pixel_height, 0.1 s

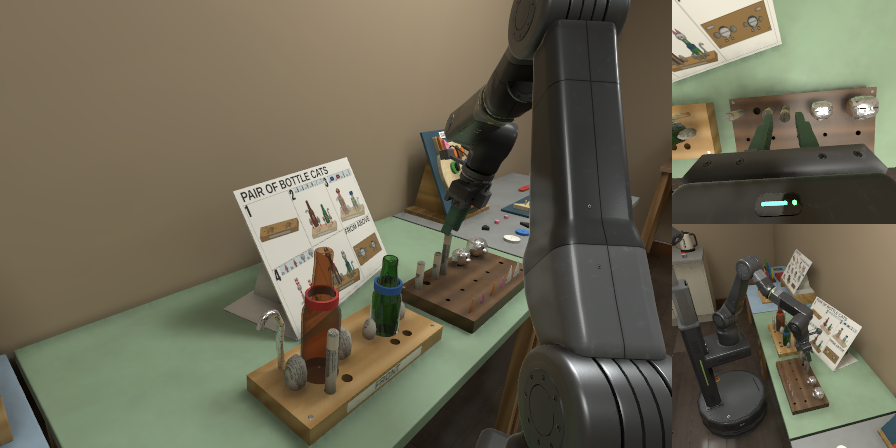R 283 331 896, -21 96 18, 69 1 73, 32. Base. Camera 483, 2 35 94, 100 -5 0

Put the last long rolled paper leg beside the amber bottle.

R449233133501500500500 B500500500
